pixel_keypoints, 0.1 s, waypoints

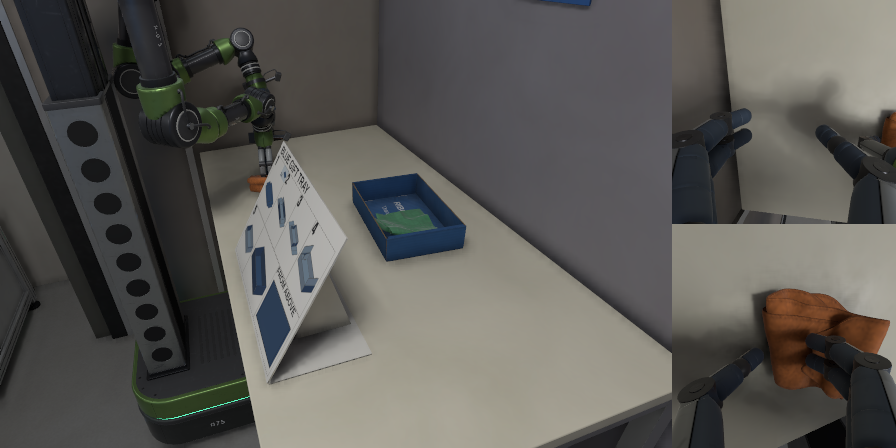R -216 -160 1391, 6 94 33, 11 32 -94, 43, tips 0 -30 145, 12 30 147, -12 30 146. L -221 -371 1475, 27 64 72, 17 70 -69, 66, tips 0 42 146, 12 -41 146, -12 -41 147. Base. Camera 625, -4 -85 -53

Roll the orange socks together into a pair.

R427368503432424496431427502t500503500i500496500m500497500 L420289500435346498433324503t500500500i500500500m500500500 B501499500
